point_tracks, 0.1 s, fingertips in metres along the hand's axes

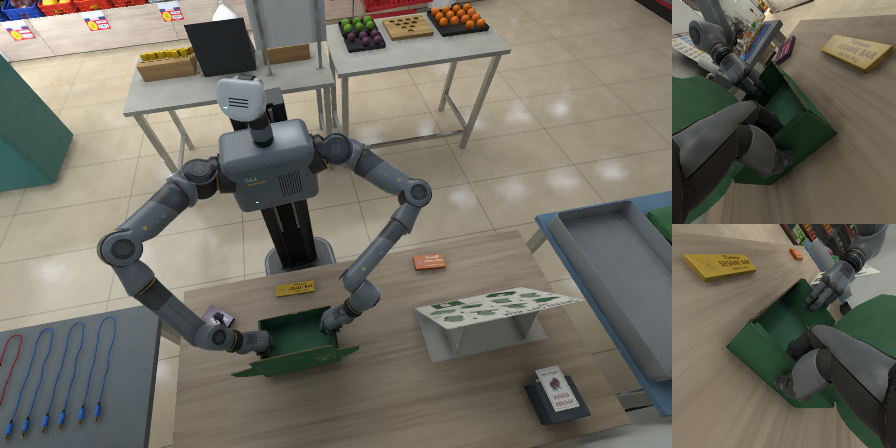R -248 424 1106, 6 68 73, 97 -22 13, 3, tips 17 37 122, 24 57 123, 6 56 124, -14 43 57. L -6 360 1129, 3 71 70, 98 -16 12, 10, tips 17 -39 121, 25 -66 125, 6 -65 125, -13 -41 59. Base. Camera 1975, -4 -55 -83
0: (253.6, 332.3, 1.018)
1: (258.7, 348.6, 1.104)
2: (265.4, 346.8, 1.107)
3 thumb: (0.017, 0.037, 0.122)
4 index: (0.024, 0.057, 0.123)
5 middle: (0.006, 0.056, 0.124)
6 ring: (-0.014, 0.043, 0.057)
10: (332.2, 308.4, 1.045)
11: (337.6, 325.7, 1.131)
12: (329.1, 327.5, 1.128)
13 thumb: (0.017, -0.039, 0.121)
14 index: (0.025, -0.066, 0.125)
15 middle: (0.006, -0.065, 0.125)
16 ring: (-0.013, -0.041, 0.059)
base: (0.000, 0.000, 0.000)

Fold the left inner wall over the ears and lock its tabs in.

0: (254.1, 333.8, 1.026)
1: (259.4, 349.6, 1.113)
2: (265.2, 348.0, 1.116)
3 thumb: (0.021, 0.067, 0.108)
4 index: (0.024, 0.044, 0.117)
5 middle: (0.006, 0.041, 0.116)
10: (332.9, 309.8, 1.046)
11: (337.3, 327.3, 1.131)
12: (331.6, 328.5, 1.129)
13 thumb: (0.020, -0.058, 0.113)
14 index: (0.024, -0.053, 0.121)
15 middle: (0.006, -0.053, 0.119)
16 ring: (-0.013, -0.042, 0.058)
